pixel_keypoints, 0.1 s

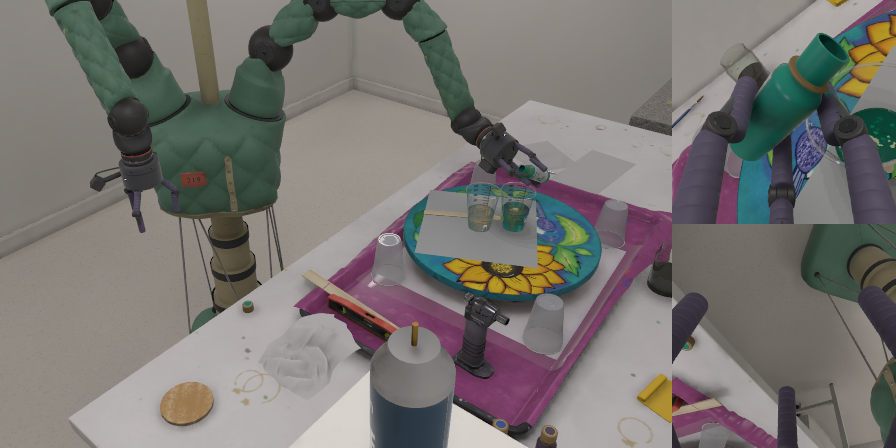R -414 -16 1402, 3 83 56, -81 -31 50, 100. L 468 -111 1471, 55 63 -55, -83 35 -43, 43. Camera 1804, -3 -83 -56

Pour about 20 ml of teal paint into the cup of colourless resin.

R305419500 L661386500688434501704423499
